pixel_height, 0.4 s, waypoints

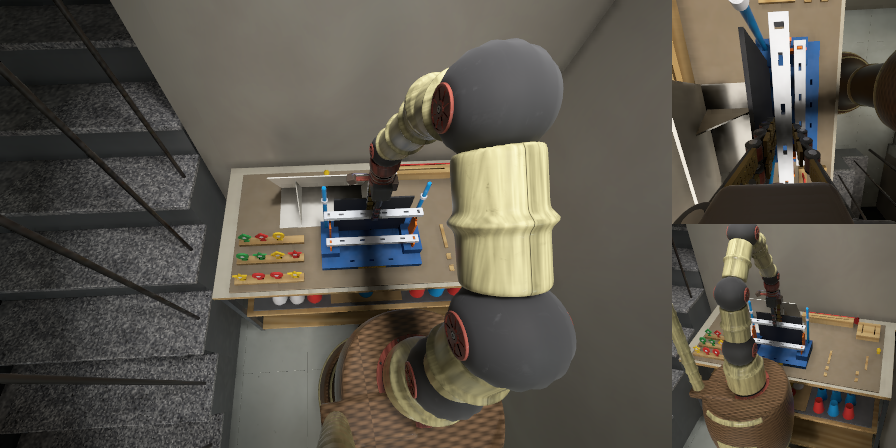R 123 806 489, 0 100 -1, 5 -1 -100, 25. Base. Camera 1036, 0 88 48, 100 0 0

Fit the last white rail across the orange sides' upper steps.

R373213212501500501496 B500500500
